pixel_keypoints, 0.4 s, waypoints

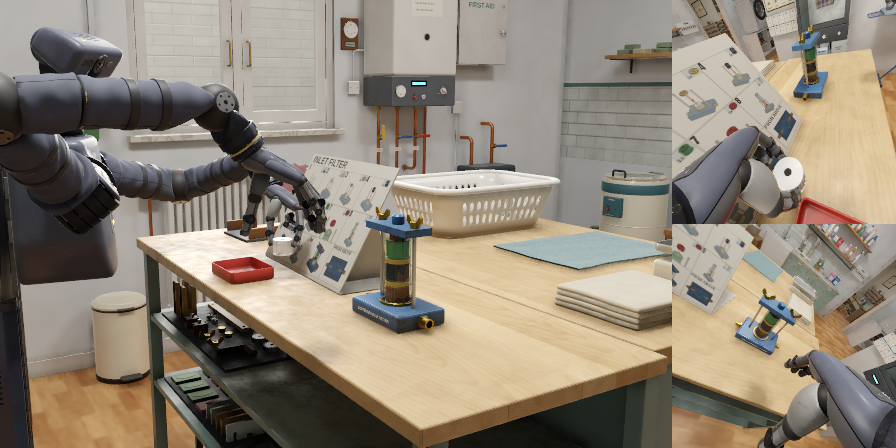R -90 4 1170, 0 98 19, 94 -7 34, 96, tips 15 -12 123, 21 106 124, 4 106 125, -13 107 122, -28 104 102. L -118 39 1646, -11 98 -15, -95 -6 30, 27, tips 15 -16 124, 15 -70 125, 6 -45 62, -10 -43 56, -22 -42 51. Camera 436, 0 -98 -19

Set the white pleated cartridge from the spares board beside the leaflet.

R443393500410506500478499500 L468475457454553457466555457t501484498i502516496m500501501r500500500l500500500
